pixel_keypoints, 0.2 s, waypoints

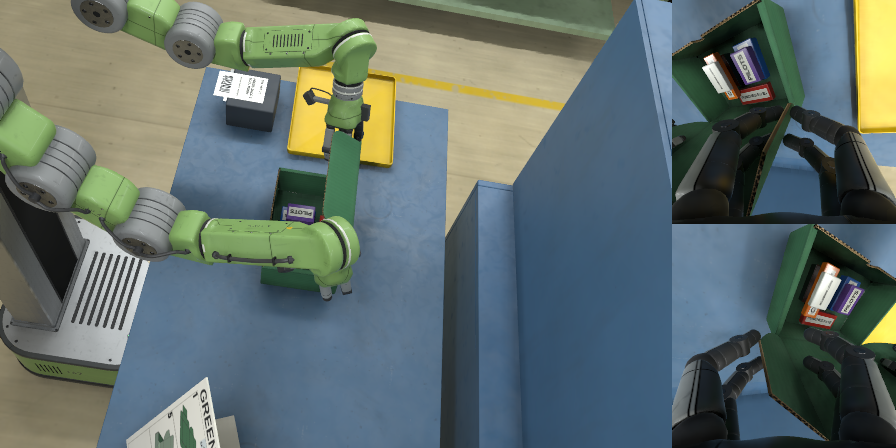R -10 81 1239, 0 19 98, -22 -96 19, 47, tips 18 -33 146, 18 30 147, -18 31 146, -18 -30 147. L 13 -138 1374, -6 78 63, 38 -56 74, 4, tips 18 13 145, 18 -7 142, -18 -13 145, -18 7 143. Base. Camera 2064, 13 -50 -85

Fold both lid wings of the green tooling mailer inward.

R492560493506600493481546494t500493500i500507499m500506501r500493500 L510317506511388506501397505t500505500i500494501m500496500r500506500 B500500500
